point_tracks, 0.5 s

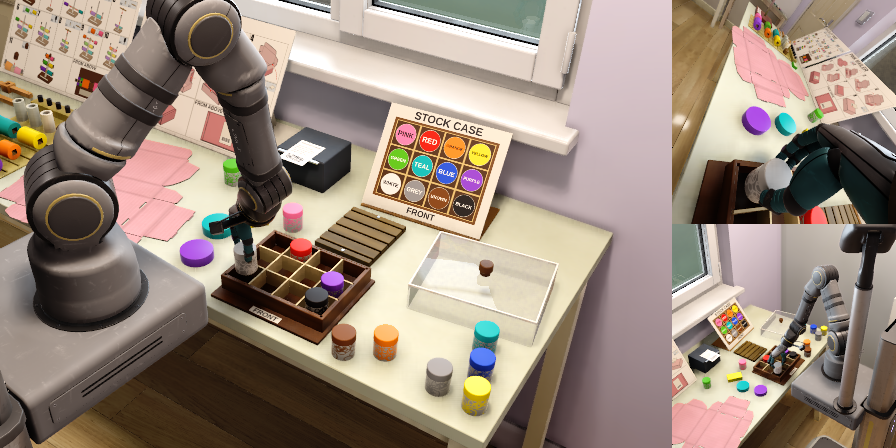R -157 41 1324, -2 81 58, -36 -55 75, 33, tips 12 15 105, 18 60 105, 3 61 105. Base. Camera 894, 2 -81 -58
0: (238.9, 188.2, 1.254)
1: (247.1, 256.3, 1.304)
2: (238.7, 238.6, 1.344)
3: (0.012, 0.015, 0.105)
4: (0.018, 0.060, 0.105)
5: (0.003, 0.061, 0.105)
base: (0.000, 0.000, 0.000)

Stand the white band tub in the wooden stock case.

0: (242.4, 200.5, 1.275)
1: (246.5, 266.2, 1.325)
2: (240.6, 254.0, 1.354)
3: (0.014, 0.029, 0.102)
4: (0.018, 0.051, 0.104)
5: (0.003, 0.056, 0.104)
